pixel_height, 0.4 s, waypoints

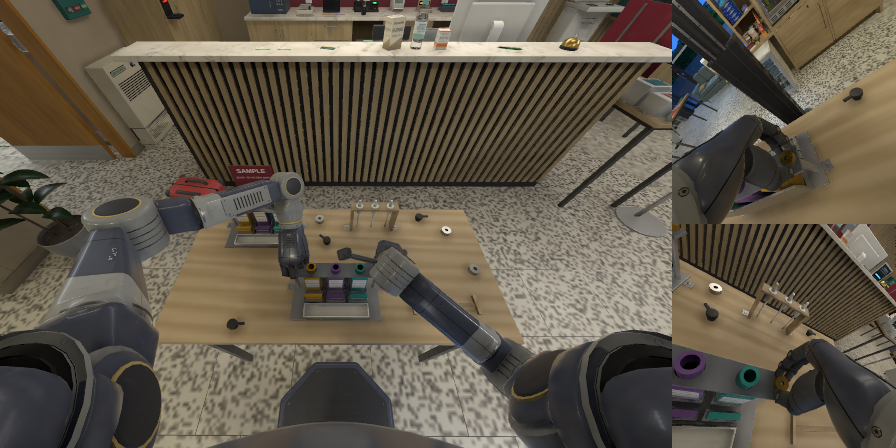R 123 581 296, -2 100 0, 31 0 95, 15, tips 13 30 124, 24 59 125, 5 61 125, -10 43 56, -22 42 51. L -125 582 296, 0 100 0, -9 0 100, 15, tips 16 -31 124, 24 -62 125, 6 -60 125, -10 -42 56, -22 -42 51. Base. Head 0 52. Camera 725, 0 79 61, 100 0 0

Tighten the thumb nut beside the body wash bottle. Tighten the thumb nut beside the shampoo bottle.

R378266144500484499487i500500500m500500500r500500500l500500501 L291266143500484500488t500500500i500500500m500500500r500500501l501501501 B500500500
